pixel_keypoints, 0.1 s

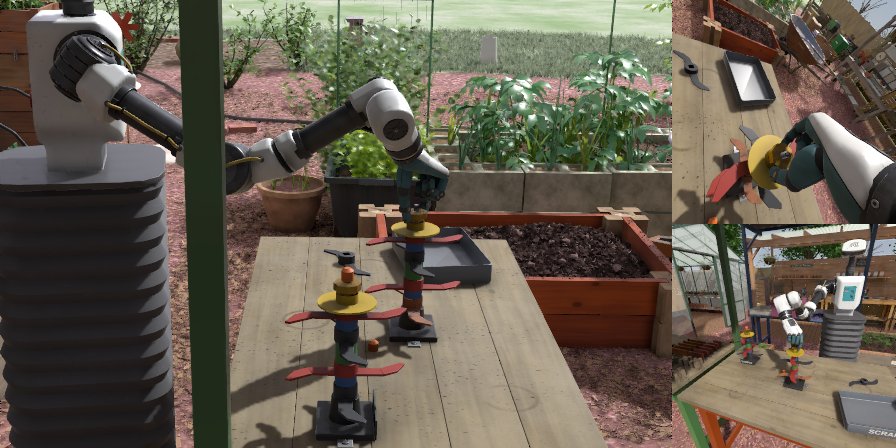R 148 -21 1848, -2 95 30, 66 -22 72, 21, tips 16 22 125, 16 71 126, 7 44 64, -10 41 57, -21 41 51. Base. Camera 788, 1 -95 -31

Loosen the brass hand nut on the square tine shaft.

R581387500572486498585477502t500499500i500502500m500500501r500499501l500500501 B500500500
